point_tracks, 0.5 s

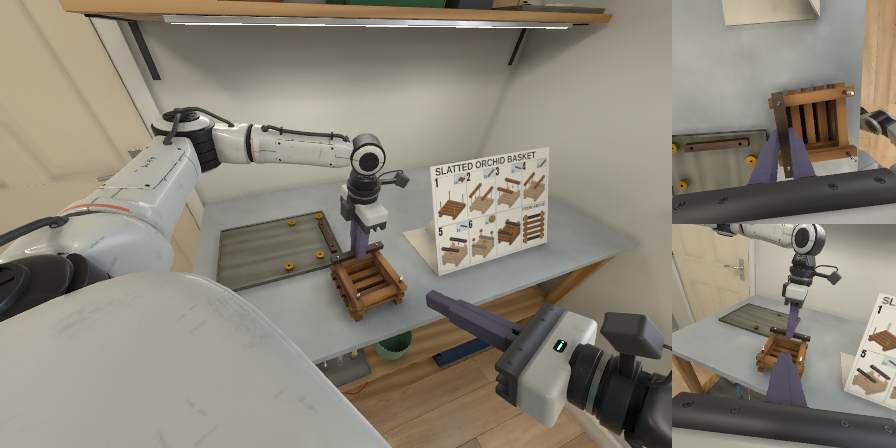R 167 128 374, -52 -16 84, 82 -37 43, 0. L 57 69 580, 0 76 65, 39 59 -70, 17. Base. Head 43 40. Camera 520, 0 -77 -64
0: (522.7, 343.8, 0.273)
1: (431.1, 303.0, 0.370)
2: (438.6, 296.8, 0.378)
10: (360.2, 212.9, 0.503)
11: (360.3, 254.5, 0.567)
12: (353.7, 244.9, 0.593)
base: (0.000, 0.000, 0.000)
head: (0.751, 0.699)

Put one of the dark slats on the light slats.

0: (523.0, 343.9, 0.273)
1: (431.2, 303.1, 0.369)
2: (438.8, 296.8, 0.378)
10: (360.0, 215.9, 0.508)
11: (361.3, 258.6, 0.568)
12: (352.5, 245.5, 0.603)
